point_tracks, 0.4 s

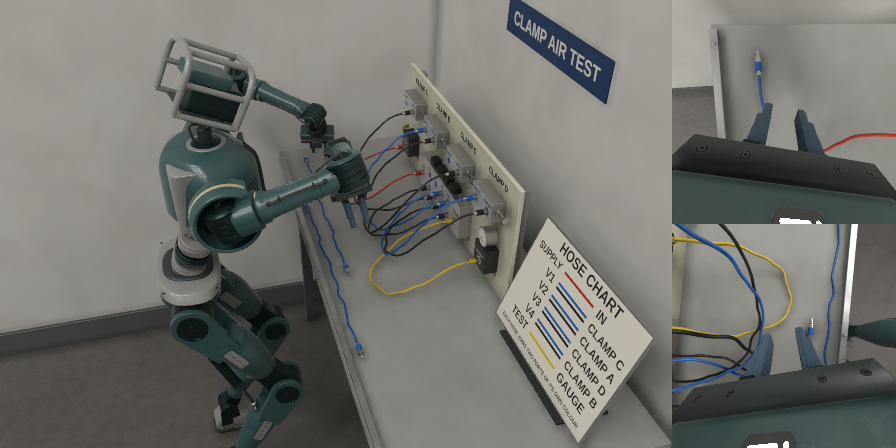R 66 -7 1885, 28 95 13, -87 31 -39, 32. L -56 -261 2328, 6 41 91, 100 2 -7, 32. Base. Camera 1228, -4 -82 -58
0: (346.7, 179.3, 1.869)
1: (366.4, 217.6, 1.895)
2: (350.6, 223.2, 1.875)
10: (316.0, 129.2, 2.219)
11: (326.4, 147.9, 2.327)
12: (311.3, 147.8, 2.330)
base: (0.000, 0.000, 0.000)

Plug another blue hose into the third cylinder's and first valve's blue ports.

0: (337.7, 201.1, 1.907)
1: (353.1, 240.9, 1.924)
2: (335.7, 244.2, 1.913)
10: (308.9, 132.1, 2.280)
11: (315.4, 149.4, 2.392)
12: (300.8, 151.1, 2.386)
